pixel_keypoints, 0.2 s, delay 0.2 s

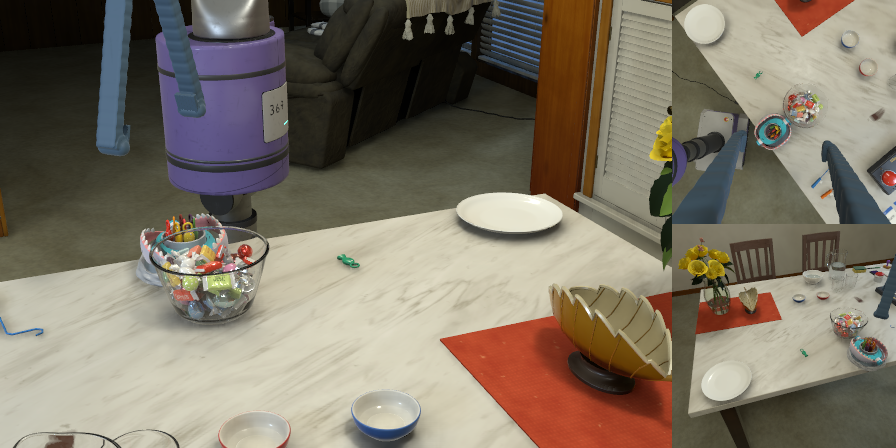R -282 -151 1352, 1 92 39, -39 36 -85, 190. Camera 645, -1 -92 -39

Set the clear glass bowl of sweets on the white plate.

R314243498359332497279385500
